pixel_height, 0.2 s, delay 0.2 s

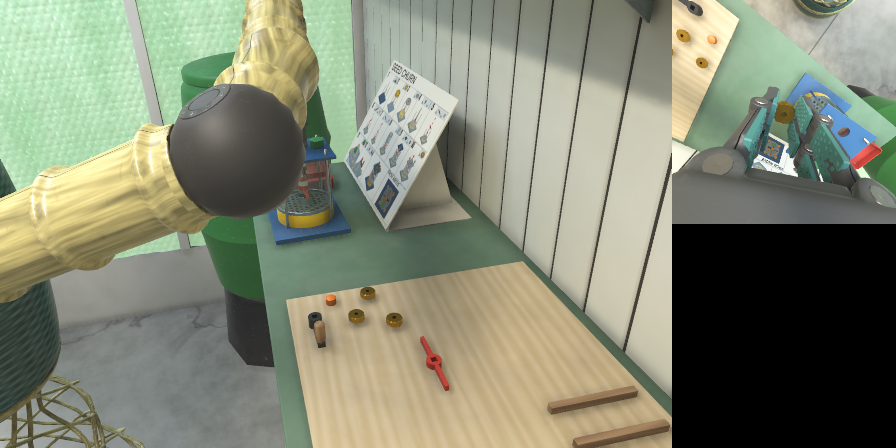R -104 312 919, 0 100 1, -50 -1 87, 22. Base. Camera 555, -3 47 88, 100 6 0

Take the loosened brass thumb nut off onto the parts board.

R307178201499581500491 B500500500
